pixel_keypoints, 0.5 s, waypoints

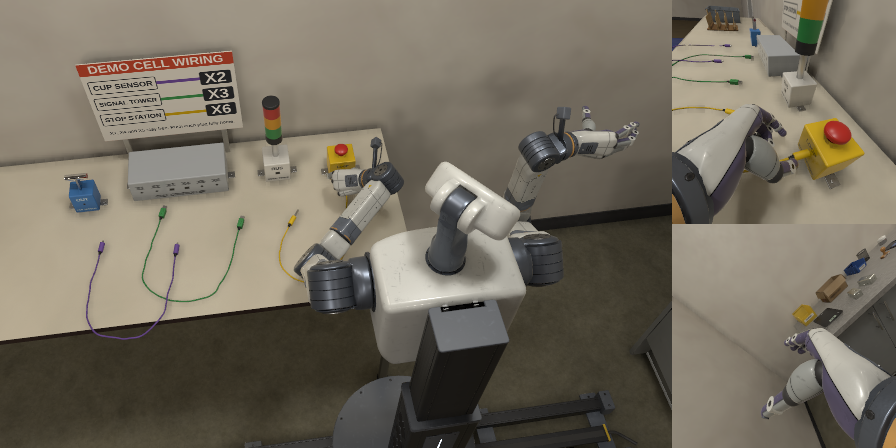R 646 -248 1594, 51 -61 61, 86 40 -32, 96, tips 15 -12 123, 21 106 124, 4 106 125, -13 107 122, -28 104 102. L 18 -145 2038, -10 -9 99, 99 -11 9, 26, tips 15 -19 124, 16 -75 125, 6 -44 67, -10 -42 60, -22 -40 55. Base. Camera 1647, 1 -58 -81

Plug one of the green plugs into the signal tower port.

R757382500 L467451460477448462459447463t500500500i500501500m500500506r500500506l501501505 B500500500
